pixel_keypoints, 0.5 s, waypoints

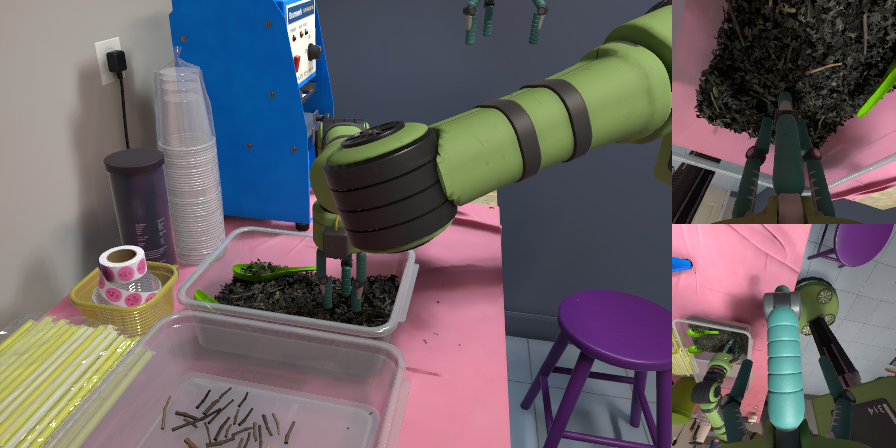R 258 -294 919, 0 89 45, 85 -23 47, 102. L 10 104 820, 0 89 45, -76 -29 59, 34. Camera 1267, 0 -89 -45

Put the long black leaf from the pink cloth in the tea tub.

R668122500629232499685223501 L506426460
